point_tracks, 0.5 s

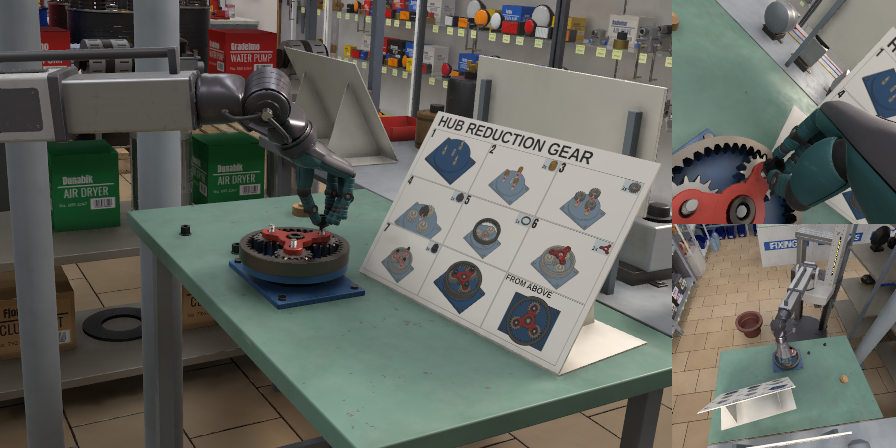R -22 -14 1297, -2 95 31, 80 -17 57, 7, tips 16 37 122, 22 63 123, 4 55 122, -12 54 120, -28 56 107. Base. Camera 480, 5 -95 -30
0: (322.6, 140.8, 1.260)
1: (314.5, 215.6, 1.290)
2: (328.3, 212.8, 1.305)
3: (0.016, 0.037, 0.122)
4: (0.022, 0.063, 0.123)
5: (0.004, 0.055, 0.122)
6: (-0.012, 0.054, 0.120)
7: (-0.028, 0.056, 0.107)
base: (0.000, 0.000, 0.000)

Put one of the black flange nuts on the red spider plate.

0: (322.1, 146.3, 1.261)
1: (316.2, 220.4, 1.293)
2: (326.2, 218.2, 1.305)
3: (0.018, 0.048, 0.117)
4: (0.021, 0.054, 0.120)
5: (0.005, 0.052, 0.120)
7: (-0.028, 0.057, 0.107)
